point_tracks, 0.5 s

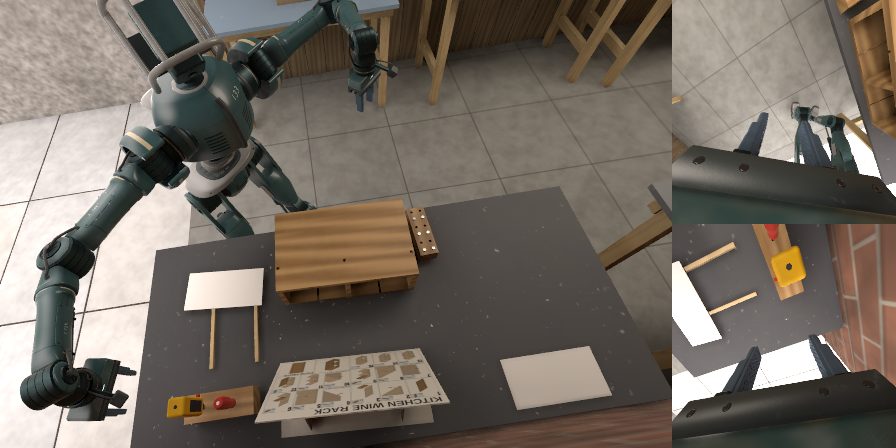R -476 377 777, 8 48 87, 0 88 -48, 67. L 93 -388 1106, 8 48 87, -57 74 -36, 44. Base. Camera 1105, -8 -48 -87
0: (85.5, 387.4, 0.672)
1: (129.1, 369.8, 0.798)
2: (117.6, 412.8, 0.756)
10: (363.6, 69.0, 1.001)
11: (358.5, 107.9, 1.094)
12: (369.3, 95.6, 1.117)
base: (0.000, 0.000, 0.000)

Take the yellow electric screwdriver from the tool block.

0: (85.1, 387.0, 0.672)
1: (128.9, 369.6, 0.798)
2: (117.4, 412.6, 0.756)
10: (363.5, 68.9, 1.001)
11: (358.4, 107.8, 1.094)
12: (369.2, 95.5, 1.117)
base: (0.012, -0.023, 0.147)
